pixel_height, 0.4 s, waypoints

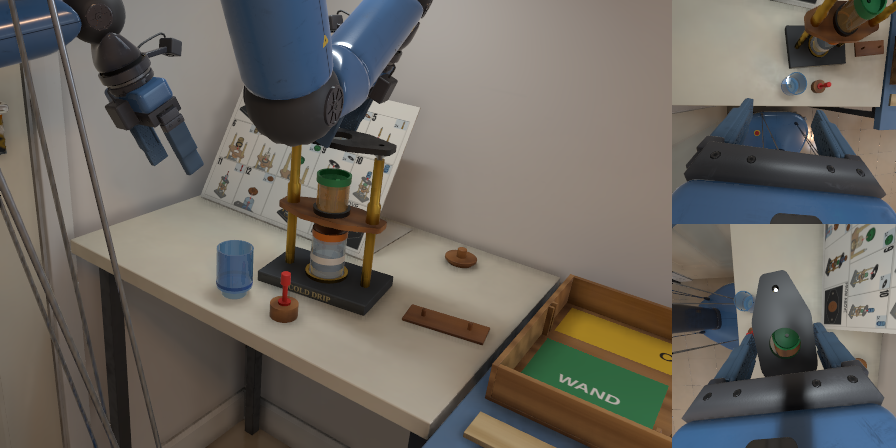R 24 271 969, -33 93 17, 45 0 89, 79. L -211 313 897, 38 90 21, 71 -14 -69, 82. Base. Camera 540, 3 40 91, 100 -8 0

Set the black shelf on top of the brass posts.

R336133262501501499490 L173157227 B500500500
